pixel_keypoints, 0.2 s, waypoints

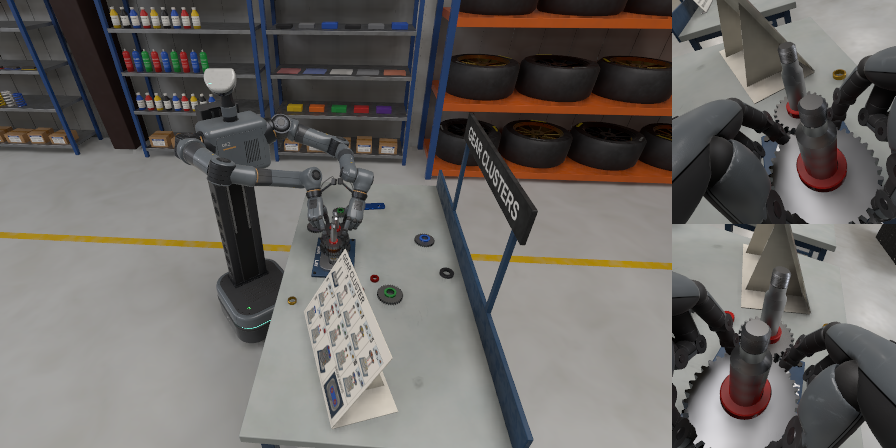R -39 19 1520, 36 78 52, -22 61 -76, 49, tips 10 2 123, 27 89 125, 6 45 64, -14 43 56. L 33 20 1518, -37 74 56, -7 -63 78, 48, tips 10 -4 123, 28 -92 125, 6 -45 63, -14 -42 56. Base. Camera 1881, 0 -81 -58

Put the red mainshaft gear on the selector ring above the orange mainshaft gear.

R479471500492500496490512504t508520501i498481499m500500500r500500500 L517474500504501497505513505t506484500i499520500m500500500r500500500 B500500500
